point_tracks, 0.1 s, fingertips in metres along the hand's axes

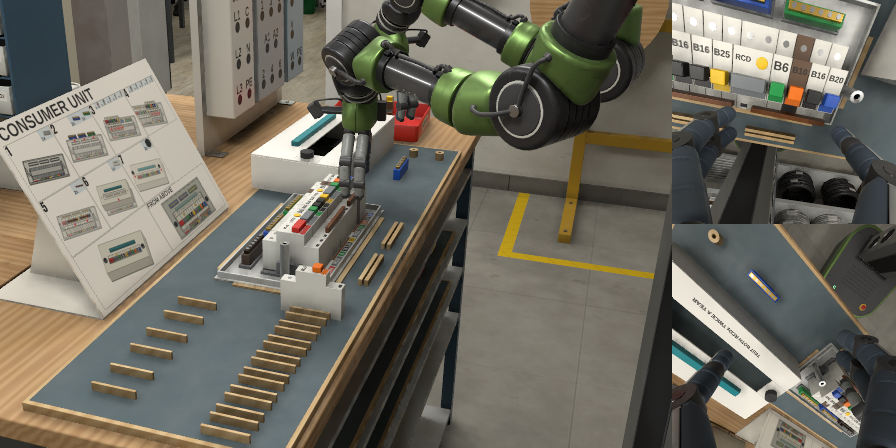R 92 -223 1587, -1 91 41, 53 35 -77, 106, tips 0 -62 146, 12 61 146, -12 61 146. L 38 -78 1426, -1 91 41, 19 -40 90, 96, tips 0 57 145, 12 -56 146, -12 -56 147. Base. Camera 1509, 1 -91 -41
0: (387.3, 37.7, 1.538)
1: (366.0, 94.5, 1.636)
2: (405.1, 111.2, 1.539)
3 thumb: (0.000, -0.062, 0.146)
4 index: (0.012, 0.061, 0.146)
5 middle: (-0.012, 0.061, 0.146)
10: (359.4, 106.2, 1.377)
11: (363.3, 164.4, 1.478)
12: (351.4, 188.8, 1.374)
13 thumb: (0.000, 0.057, 0.145)
14 index: (0.012, -0.056, 0.146)
15 middle: (-0.012, -0.056, 0.147)
base: (0.000, 0.000, 0.000)

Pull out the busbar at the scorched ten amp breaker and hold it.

0: (387.4, 37.7, 1.538)
1: (366.0, 94.5, 1.636)
2: (405.2, 111.2, 1.538)
3 thumb: (0.000, -0.061, 0.146)
4 index: (0.012, 0.061, 0.147)
5 middle: (-0.012, 0.062, 0.146)
10: (360.5, 115.0, 1.387)
11: (364.1, 171.9, 1.489)
12: (352.3, 196.9, 1.385)
